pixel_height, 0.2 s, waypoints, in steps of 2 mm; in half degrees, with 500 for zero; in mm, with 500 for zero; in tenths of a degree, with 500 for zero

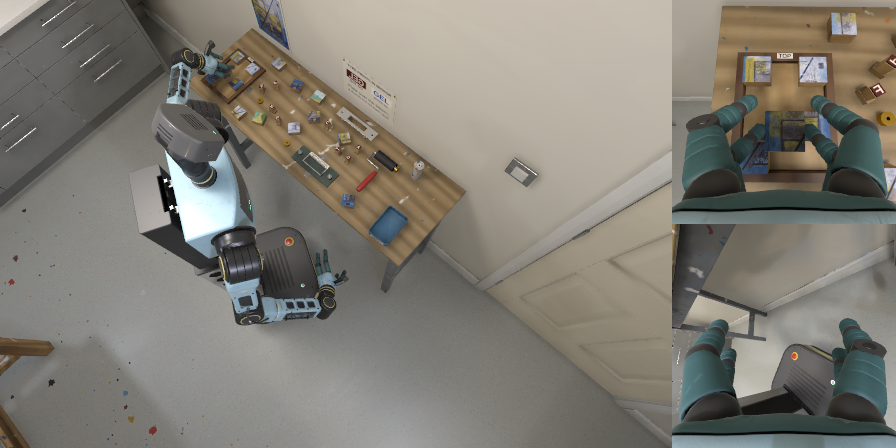R -103 1632 379, 7 54 84, 54 69 -48, 112, tips 19 -66 131, 19 66 131, -19 66 131, -19 -66 131. L -541 1416 1182, 43 78 46, 73 0 -68, 54, tips 19 35 131, 19 -35 131, -19 -28 131, -19 31 132. Base. Camera 2324, -5 95 32, 100 5 0

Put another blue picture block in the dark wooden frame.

R330264346500500500500t500500500i500500500m500500500r500500500 L223066454500500500499t500500500i500500500m500514497r500486497 B492513501
